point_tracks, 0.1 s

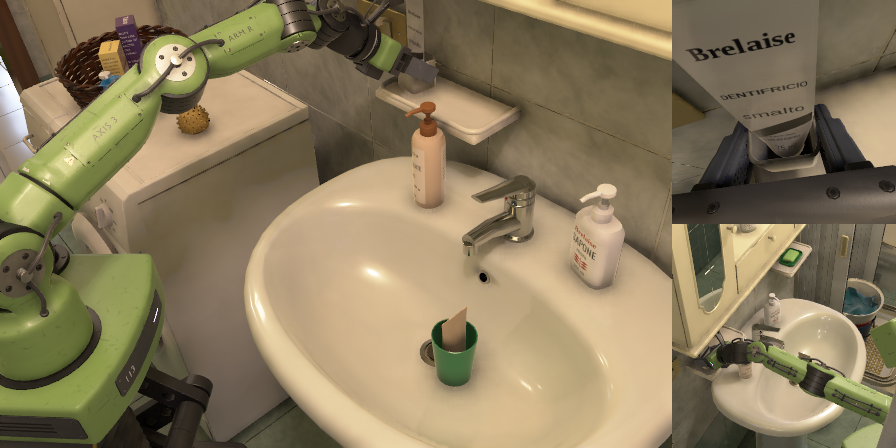R 143 -274 1167, 74 16 65, 50 51 -70, 56. Camera 1561, -10 -76 -64
0: (368.2, 43.5, 1.089)
1: (404.5, 58.8, 1.193)
2: (430.1, 74.2, 1.140)

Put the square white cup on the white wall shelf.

0: (368.0, 43.6, 1.089)
1: (398.4, 55.3, 1.207)
2: (436.6, 78.2, 1.127)
